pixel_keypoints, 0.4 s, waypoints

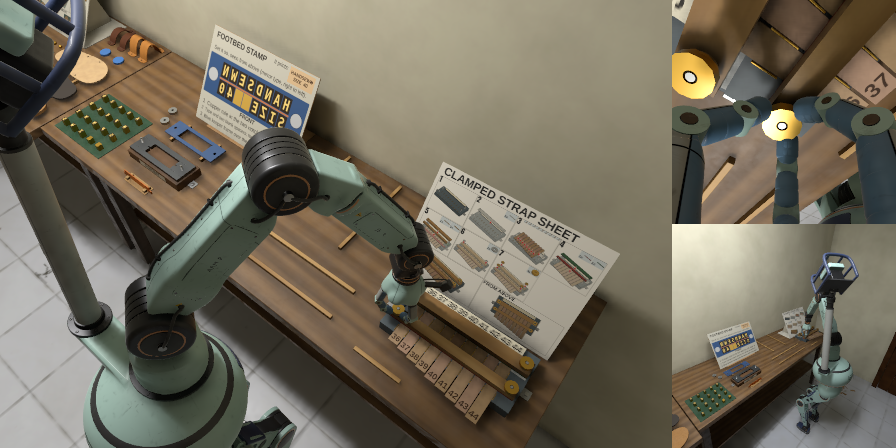R 147 197 1201, 1 61 79, -56 66 -50, 22, tips 0 -19 145, 15 8 144, -17 13 145. Base. Camera 1954, 0 -61 -79

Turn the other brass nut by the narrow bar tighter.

R566584500565616498558632501t502529481i475486483m525469476 B500500500
